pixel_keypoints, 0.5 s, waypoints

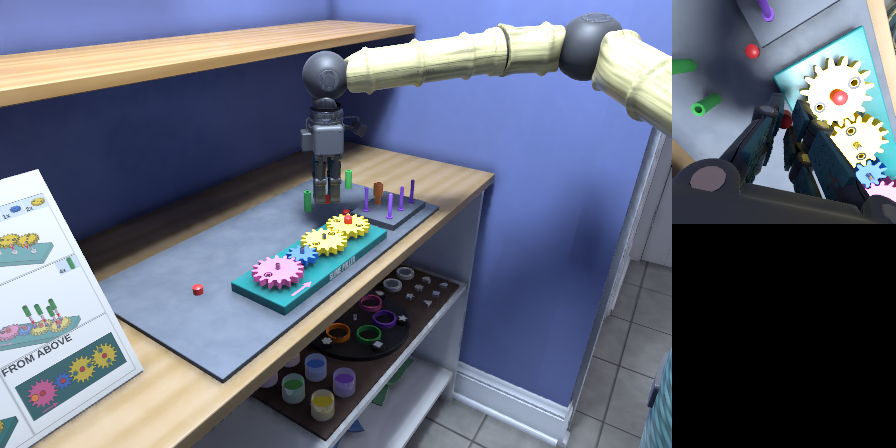R -19 -65 1002, 0 89 46, 16 45 -88, 12. Base. Camera 491, 0 -89 -45

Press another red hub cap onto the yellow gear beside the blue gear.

R487389420484477417492482431 B500500500
